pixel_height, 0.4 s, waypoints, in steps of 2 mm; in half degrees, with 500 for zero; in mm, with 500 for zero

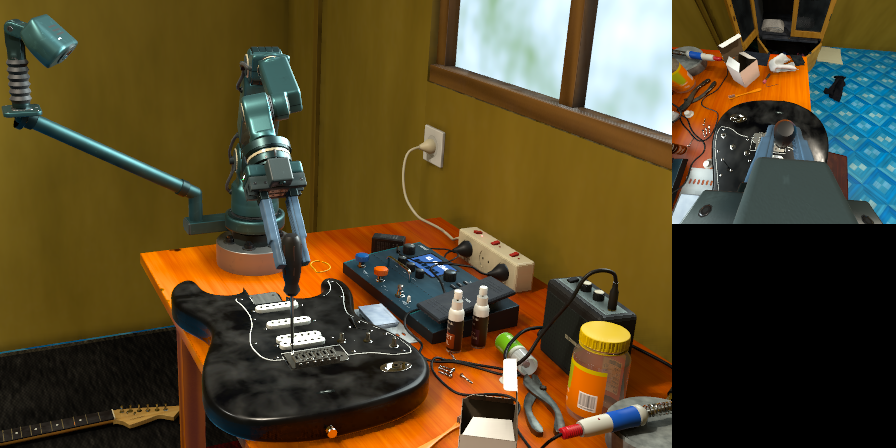R -47 443 1088, 26 73 -63, -93 1 -37, 23. Camera 1359, 1 34 94, 100 -3 0

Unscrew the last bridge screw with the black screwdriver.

R290260455502444502477
